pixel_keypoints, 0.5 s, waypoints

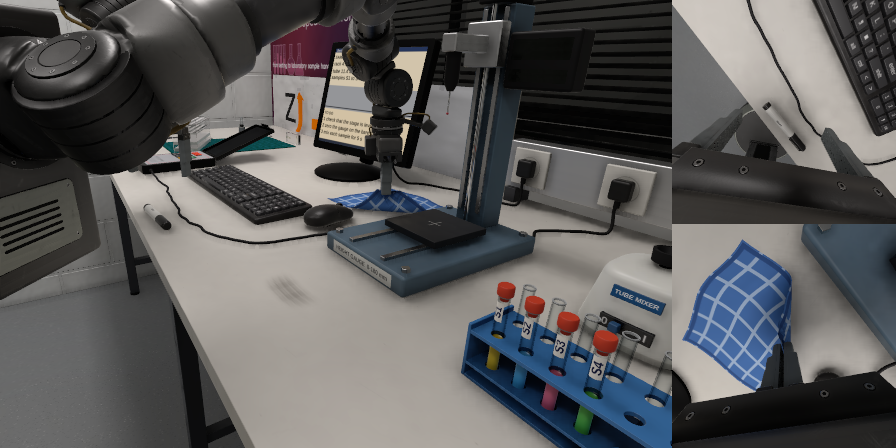R 108 -78 894, 3 91 41, 2 41 -91, 3. L -359 -114 840, -3 94 35, 98 10 -19, 110. Camera 295, 2 -94 -35

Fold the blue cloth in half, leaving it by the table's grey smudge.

R536352544537423562543430562 L316323500
